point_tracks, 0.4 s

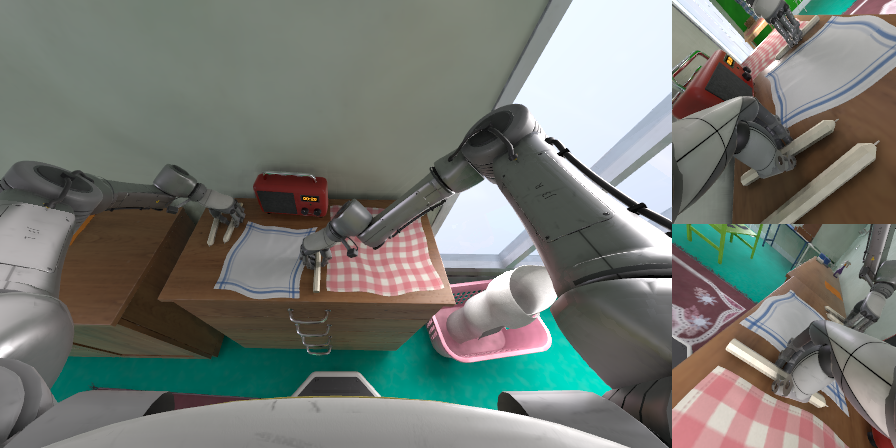R -63 130 733, 0 66 75, -100 2 -2, 18, tips 15 32 135, 25 66 136, 7 65 136, -11 65 132. L -389 -5 844, 0 57 82, -100 -1 1, 16, tips 15 -32 135, 25 -64 136, 6 -65 135, -11 -64 132. Base. Head 0 50. Camera 1528, 0 -63 -78
0: (313.1, 240.9, 0.643)
1: (321.7, 262.7, 0.733)
2: (310.0, 263.0, 0.733)
3: (0.015, 0.032, 0.135)
4: (0.025, 0.066, 0.136)
5: (0.007, 0.065, 0.136)
6: (-0.011, 0.065, 0.132)
10: (218.2, 200.8, 0.746)
11: (227.0, 221.6, 0.844)
12: (236.6, 221.7, 0.844)
13: (0.015, -0.032, 0.135)
14: (0.025, -0.064, 0.136)
15: (0.006, -0.065, 0.135)
16: (-0.011, -0.064, 0.132)
base: (0.000, 0.000, 0.000)
head: (0.000, 0.880)

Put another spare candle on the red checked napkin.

0: (313.2, 241.0, 0.643)
1: (319.0, 262.8, 0.734)
2: (312.8, 263.0, 0.733)
3: (0.018, 0.051, 0.128)
4: (0.024, 0.056, 0.132)
5: (0.006, 0.062, 0.133)
6: (-0.011, 0.063, 0.131)
10: (218.3, 200.9, 0.746)
11: (229.2, 221.7, 0.845)
12: (234.6, 221.7, 0.845)
13: (0.018, -0.053, 0.128)
14: (0.023, -0.053, 0.132)
15: (0.006, -0.060, 0.133)
16: (-0.011, -0.062, 0.131)
